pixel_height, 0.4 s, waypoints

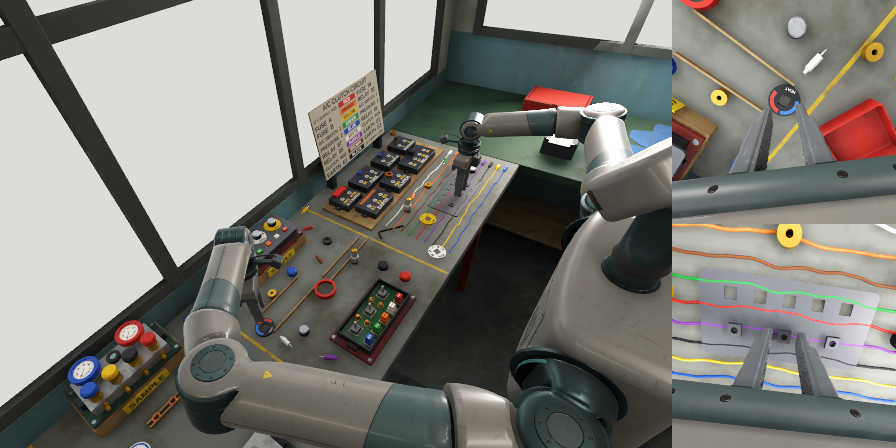R 392 879 1079, 0 100 0, 59 0 80, 32. L -264 824 555, 0 100 0, 15 0 -99, 32. Camera 907, -5 69 73, 100 7 0

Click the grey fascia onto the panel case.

R459191017500500500500 L258310084
